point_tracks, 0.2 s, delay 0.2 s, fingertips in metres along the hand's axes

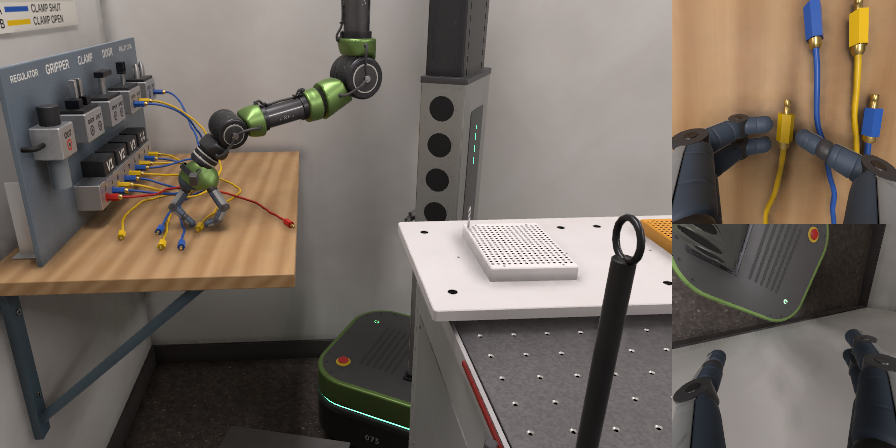R 312 9 1920, -39 84 37, -92 -34 -21, 126, tips 0 -75 146, 12 74 147, -12 74 147. L -313 7 1313, 1 99 11, -100 1 0, 22, tips 0 20 130, 12 -19 131, -12 -19 130. Base. Camera 1346, -1 -93 -37
0: (443.8, 195.0, 1.876)
1: (446.3, 232.9, 1.935)
2: (408.1, 218.3, 1.905)
3 thumb: (0.000, -0.075, 0.146)
4 index: (0.012, 0.074, 0.147)
5 middle: (-0.012, 0.074, 0.147)
10: (197.7, 174.1, 1.299)
11: (190.4, 226.3, 1.313)
12: (208.6, 226.2, 1.313)
13 thumb: (0.000, 0.020, 0.130)
14 index: (0.012, -0.019, 0.131)
15 middle: (-0.012, -0.019, 0.130)
base: (0.000, 0.000, 0.000)

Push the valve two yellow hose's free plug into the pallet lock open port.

0: (443.8, 195.0, 1.876)
1: (446.3, 232.9, 1.935)
2: (408.0, 218.3, 1.905)
10: (197.9, 175.4, 1.301)
11: (192.4, 227.6, 1.315)
12: (207.1, 227.4, 1.315)
13 thumb: (0.000, 0.015, 0.130)
14 index: (0.012, -0.015, 0.131)
15 middle: (-0.012, -0.016, 0.131)
